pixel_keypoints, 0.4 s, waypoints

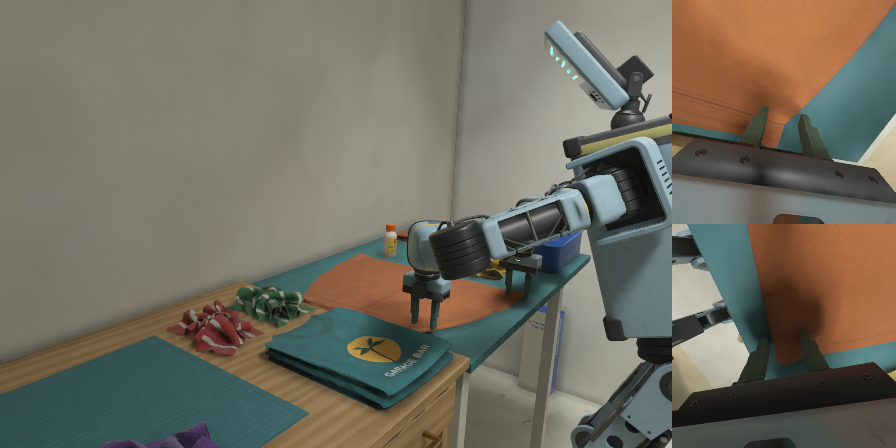R 543 204 1560, 0 97 25, -78 -16 61, 42. L 225 249 1330, -2 97 24, 79 16 -60, 42. Base. Camera 1381, 2 -97 -24

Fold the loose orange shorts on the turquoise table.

R683547500 L589581501597652501576643501 B500500500
